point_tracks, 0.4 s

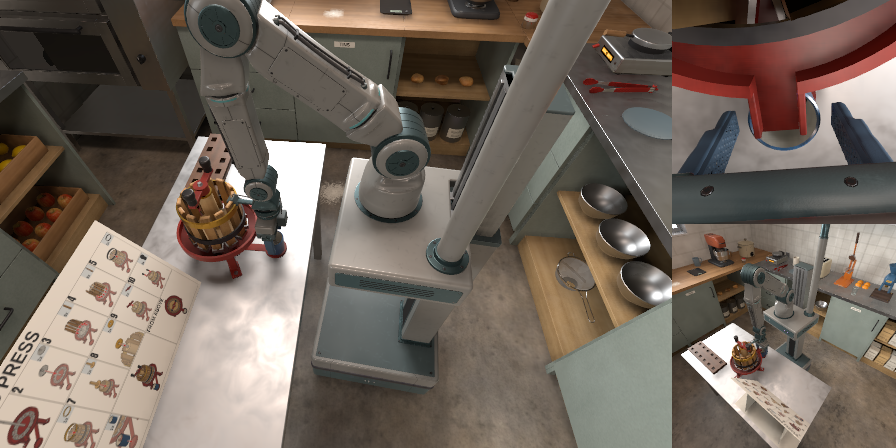R -174 40 953, -1 61 79, 8 -79 61, 76. Base. Camera 840, 1 -61 -80
0: (267.0, 209.9, 0.857)
1: (270.0, 251.4, 0.924)
2: (276.5, 223.6, 0.982)
base: (0.000, 0.000, 0.000)

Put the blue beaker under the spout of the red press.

0: (267.2, 189.3, 0.794)
1: (270.6, 235.3, 0.860)
2: (277.5, 206.6, 0.919)
